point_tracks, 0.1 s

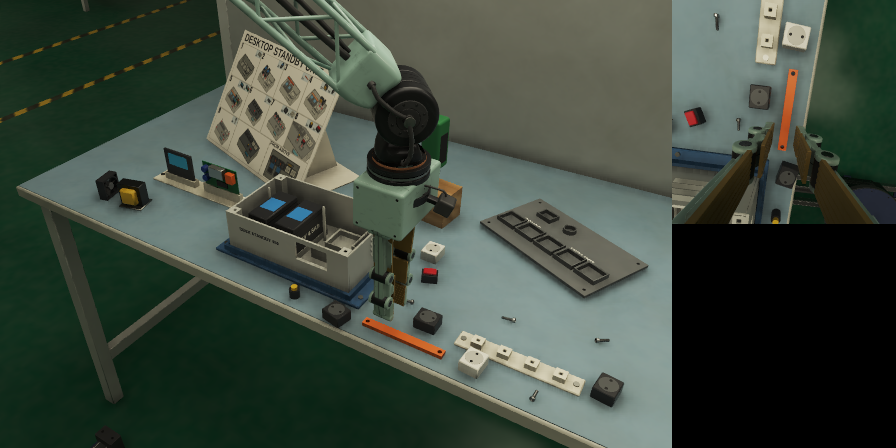R 89 121 1031, 0 82 57, -55 48 -68, 32. Base. Camera 759, -2 -83 -56
0: (393.2, 237.5, 0.962)
1: (397.4, 288.1, 1.049)
2: (381.6, 306.1, 1.013)
base: (0.000, 0.000, 0.000)

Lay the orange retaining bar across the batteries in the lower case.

0: (392.2, 248.5, 0.974)
1: (397.6, 298.1, 1.060)
2: (382.0, 316.3, 1.024)
